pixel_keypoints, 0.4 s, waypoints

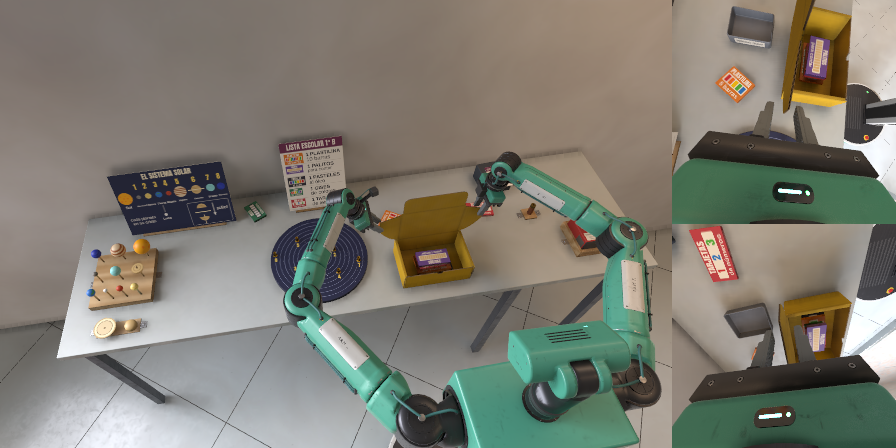R 498 -56 1492, -14 59 80, 14 81 -57, 30. L 147 4 1495, 64 38 67, 14 80 -58, 30. Base. Camera 1414, -4 -58 -81

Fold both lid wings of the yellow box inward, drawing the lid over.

R654447512637472511641489511 L524484508546513508544496508 B500500500
